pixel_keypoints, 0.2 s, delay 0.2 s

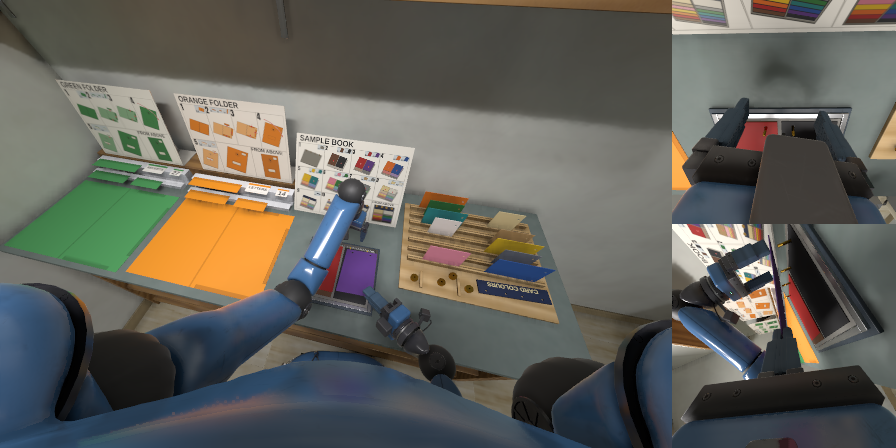R 93 196 637, -58 -50 64, 0 79 62, 1. L 47 29 803, 2 52 86, 91 34 -22, 94. Base. Camera 731, 0 -58 -81

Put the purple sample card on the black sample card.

R559639547530589541529592532 L513483500 B500500500
